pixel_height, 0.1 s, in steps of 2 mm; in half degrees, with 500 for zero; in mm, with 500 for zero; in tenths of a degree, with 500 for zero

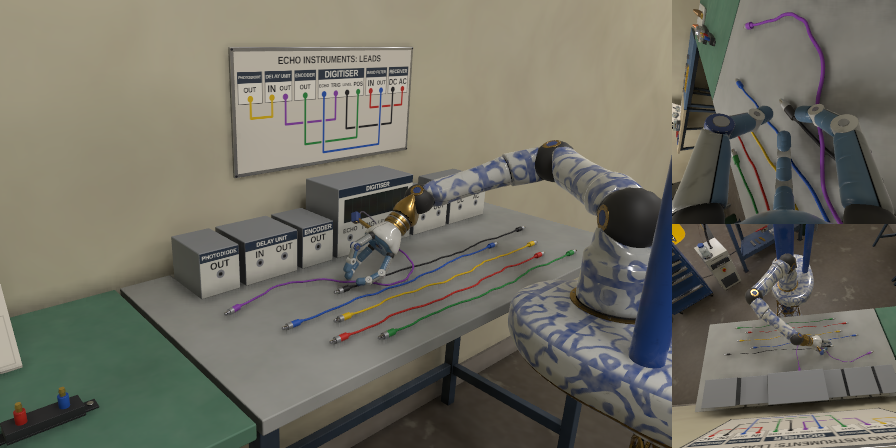R 51 535 1204, -64 58 -50, 46 81 36, 30, tips 0 -23 146, 20 12 147, -20 11 147. Base. Camera 1435, 1 33 95, 100 -2 0

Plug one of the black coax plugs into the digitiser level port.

R351274449500499500499t500501500i500500500m500500499 B500500500
